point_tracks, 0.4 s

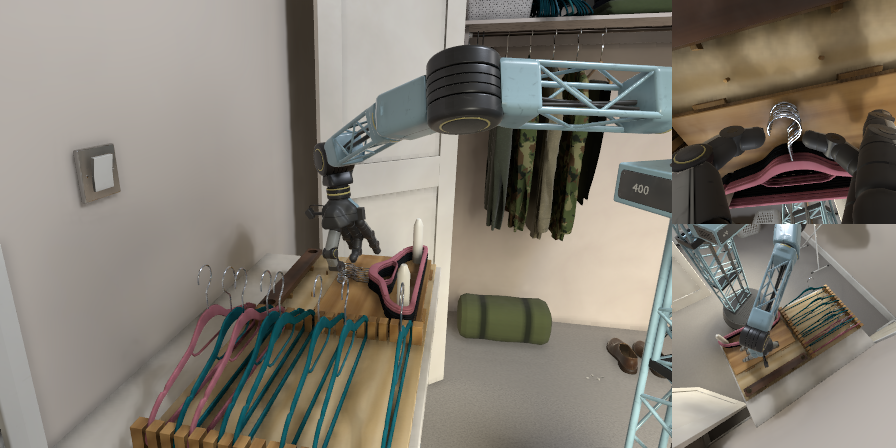R 29 105 1233, 12 97 23, 50 -26 83, 45, tips 0 -35 158, 30 113 167, 0 33 160, -30 115 164. Base. Camera 541, -1 -96 -30
0: (340.9, 218.6, 1.206)
1: (340.2, 268.0, 1.206)
2: (352.3, 259.8, 1.260)
3: (0.000, -0.035, 0.158)
4: (0.030, 0.113, 0.167)
5: (0.000, 0.033, 0.160)
6: (-0.030, 0.115, 0.164)
base: (0.000, 0.000, 0.000)

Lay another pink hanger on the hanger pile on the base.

0: (340.7, 208.2, 1.197)
1: (339.7, 258.1, 1.196)
2: (352.4, 249.9, 1.252)
3: (0.000, -0.036, 0.158)
4: (0.030, 0.121, 0.161)
5: (0.000, 0.034, 0.160)
6: (-0.030, 0.124, 0.157)
